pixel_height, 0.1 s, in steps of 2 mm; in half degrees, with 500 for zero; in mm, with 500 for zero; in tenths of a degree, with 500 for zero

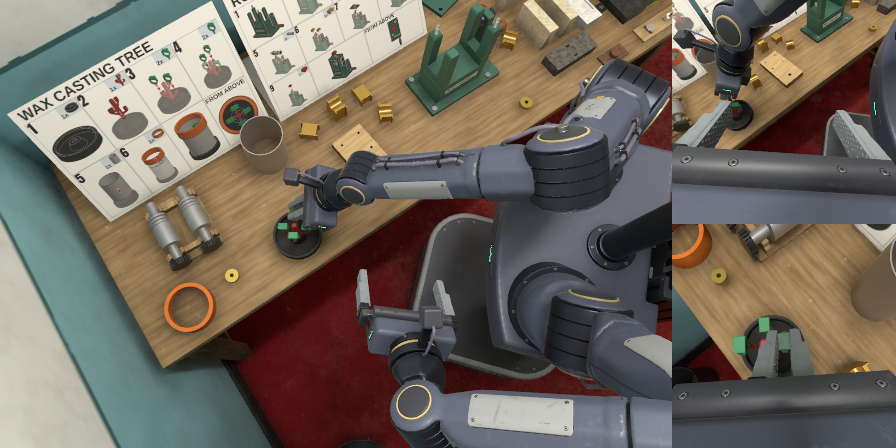R -97 960 295, -56 83 1, 2 1 100, 12. L 86 771 119, -4 60 80, 97 20 -11, 110. Base. Camera 1873, -2 96 27, 100 2 0

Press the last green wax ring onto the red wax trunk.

R294210455500500500512 B500500500
